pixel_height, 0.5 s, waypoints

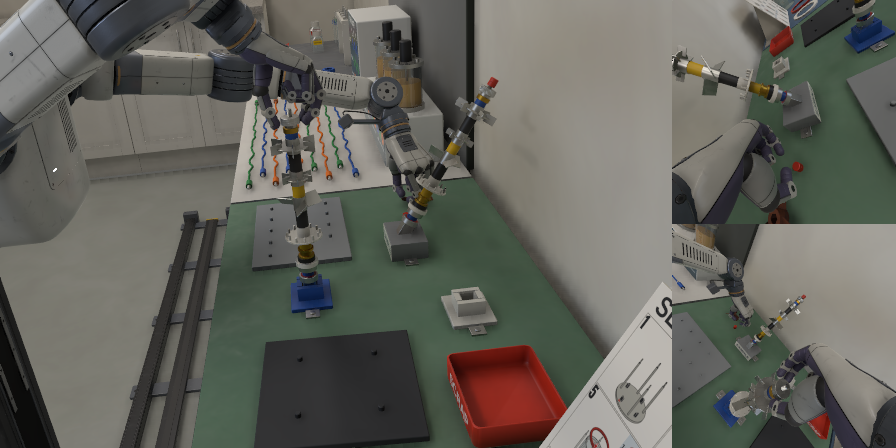R -96 289 990, 0 100 0, 93 0 37, 32, tips 15 23 125, 24 71 125, 6 70 125, -10 40 66, -22 39 59. L 99 570 1270, 0 100 0, -41 0 91, 9, tips 17 -30 107, 18 -64 108, 7 -43 74, -10 -40 66, -21 -39 59. Camera 612, -4 43 90, 100 9 0

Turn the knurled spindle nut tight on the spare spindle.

R290116324500391500499t500502500i500498500m500499500r500500500l500500500 L406200042500500500501t500500500i500500500m500500500r500500499l500501501
